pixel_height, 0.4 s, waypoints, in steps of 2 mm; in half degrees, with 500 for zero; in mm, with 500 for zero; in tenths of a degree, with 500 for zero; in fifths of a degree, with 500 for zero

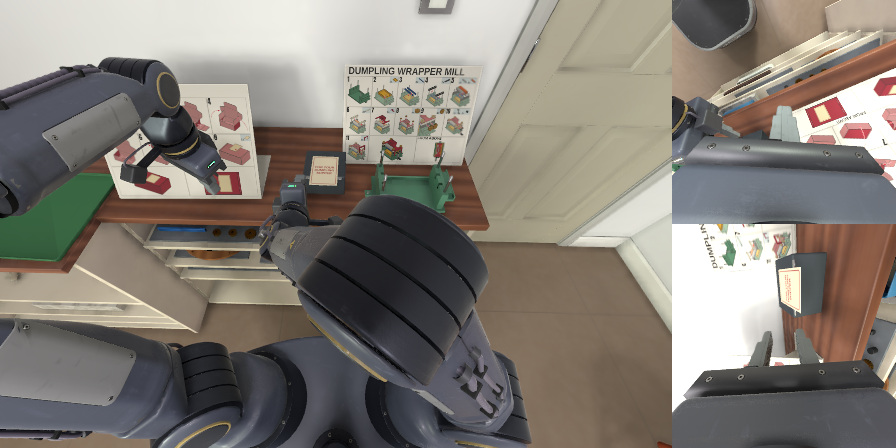R -85 475 441, 1 34 94, 0 94 -34, 33. L -254 405 375, 0 99 14, -86 -7 51, 0. Base. Head 0 55. Camera 1408, 0 82 57, 100 0 0

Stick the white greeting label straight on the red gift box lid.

R300186466500500500500 L211186501 B496477498
